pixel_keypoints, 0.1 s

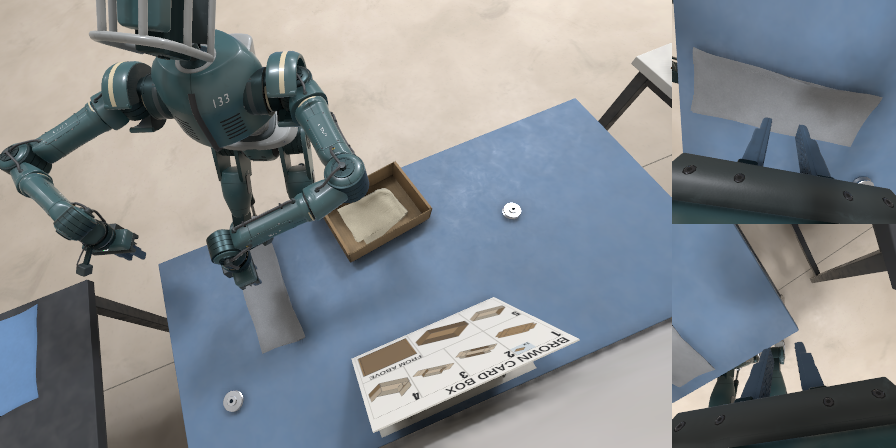R -554 86 965, 12 42 90, -99 9 9, 28. L -217 136 935, 11 41 90, 38 82 -42, 32. Base. Camera 1776, -11 -42 -90

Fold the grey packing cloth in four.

R269520500 L406559530425597522418561531 B500500500
